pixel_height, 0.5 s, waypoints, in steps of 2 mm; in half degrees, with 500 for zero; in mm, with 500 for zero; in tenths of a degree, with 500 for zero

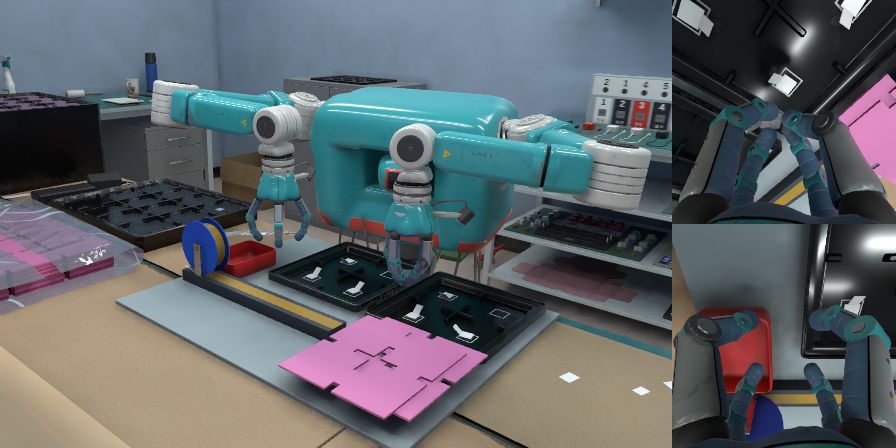R -102 389 1114, 0 100 1, 9 1 -100, 59, tips 0 -37 123, 37 0 123, 0 36 123, -36 0 123. L 126 390 922, 0 100 -7, 68 -5 -73, 12, tips 0 7 123, 16 0 124, 0 -19 125, -7 0 123. Base. Camera 1219, 1 31 95, 100 -2 0

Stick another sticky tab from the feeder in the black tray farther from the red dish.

R277234415499500499501t500500500i500500500m500500500r500500500 L485287406495413496489t500497498i492500497m500509496r504500498 B500500499
